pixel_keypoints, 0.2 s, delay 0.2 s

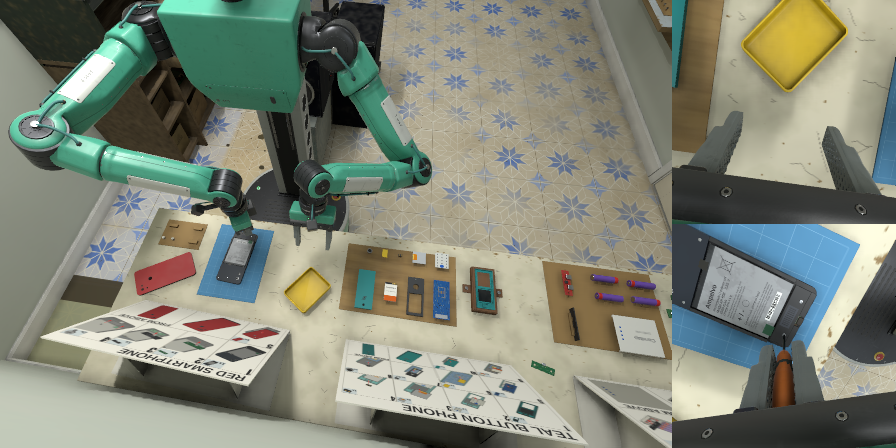R -260 14 986, 1 48 88, -39 -81 44, 15. L -63 51 923, -5 75 66, -99 -14 9, 71. Base. Camera 1751, -2 -48 -88

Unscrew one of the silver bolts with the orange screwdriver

R401479518414513520410506511 L476475500 B500500500
